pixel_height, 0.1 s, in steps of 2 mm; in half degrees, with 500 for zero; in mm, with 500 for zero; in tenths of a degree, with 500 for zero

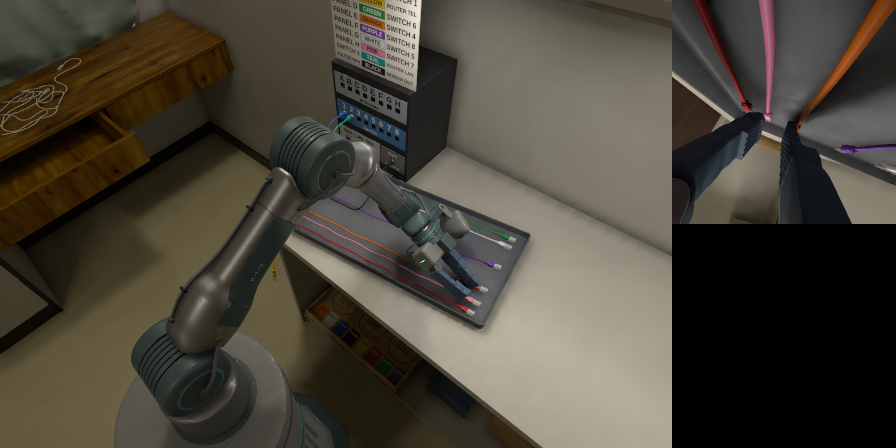R 237 895 533, 64 54 -55, 59 13 80, 26. Base. Camera 1681, -7 77 64, 100 9 0

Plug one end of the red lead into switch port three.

R473280394500499500500 B500500500
